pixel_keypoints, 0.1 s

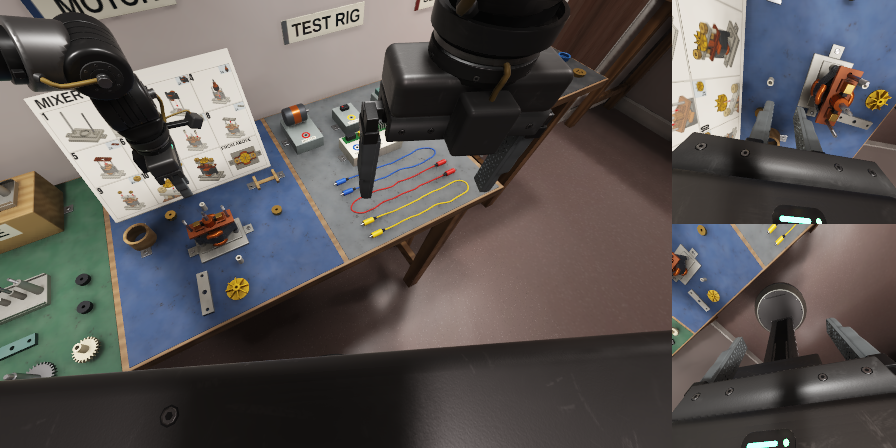R 90 -43 284, 0 53 85, 100 -6 4, 110. L -337 -84 633, 0 53 85, 46 75 -47, 28. Base. Camera 623, 0 -53 -85

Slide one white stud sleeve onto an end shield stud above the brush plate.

R641250497 L331399585359464574354442571 B500500500
